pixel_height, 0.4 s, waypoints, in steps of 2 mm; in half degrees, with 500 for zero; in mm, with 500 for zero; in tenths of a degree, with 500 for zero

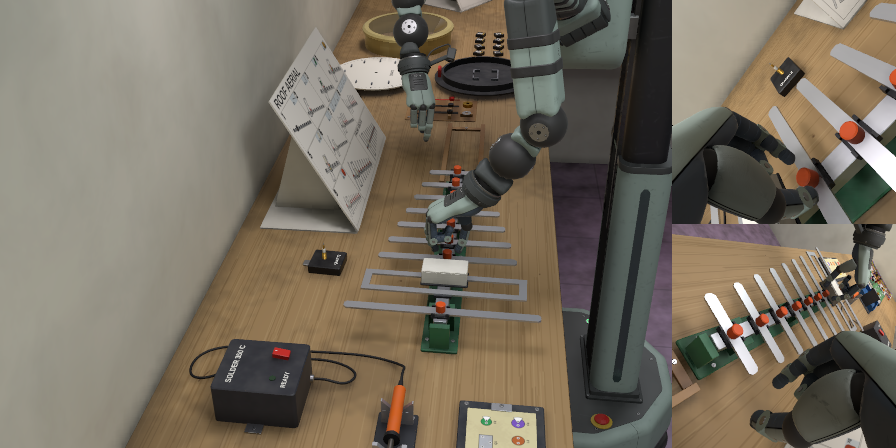R 144 717 1562, 0 100 0, 8 0 -100, 14, tips 12 21 105, 13 58 106, 6 37 62, -9 34 55. L 148 757 1194, 0 100 0, 98 0 -17, 14, tips 13 -20 105, 13 -58 105, 5 -37 61, -8 -34 55. Base. Camera 1638, -2 51 86, 100 5 0

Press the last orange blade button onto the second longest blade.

R423131461499500500499t500500499i499500500m500500500r500499499 L436242443500500500501t500500500i500499500m500500500r500500500 B500500500
